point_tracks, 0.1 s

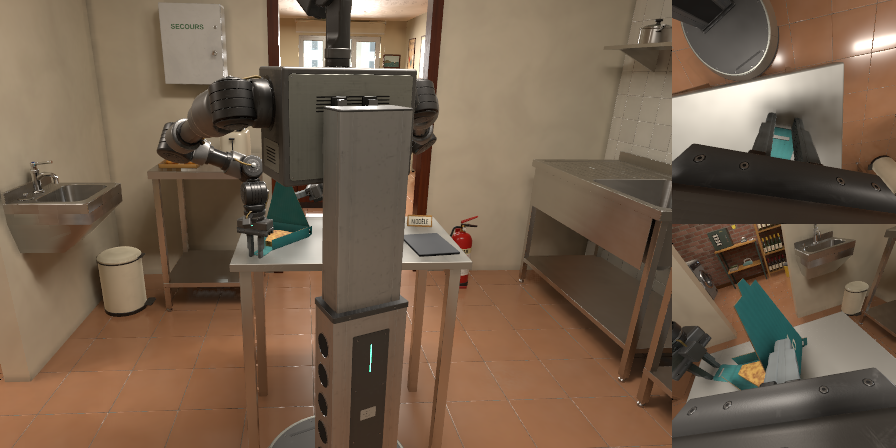R -165 -97 1724, -93 32 18, 8 -32 95, 0. L -266 98 1554, -2 95 32, -94 -13 32, 24. Base. Camera 604, 2 -95 -32
0: (320.3, 186.0, 1.702)
1: (289.9, 197.6, 1.714)
2: (290.8, 196.2, 1.733)
10: (253.9, 218.3, 1.516)
11: (249.4, 251.6, 1.561)
12: (260.9, 253.5, 1.547)
base: (0.000, 0.000, 0.000)

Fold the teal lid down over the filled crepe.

0: (313.8, 187.7, 1.689)
1: (284.8, 203.8, 1.692)
2: (285.1, 202.2, 1.711)
10: (254.2, 218.2, 1.519)
11: (249.6, 251.4, 1.564)
12: (261.2, 253.4, 1.550)
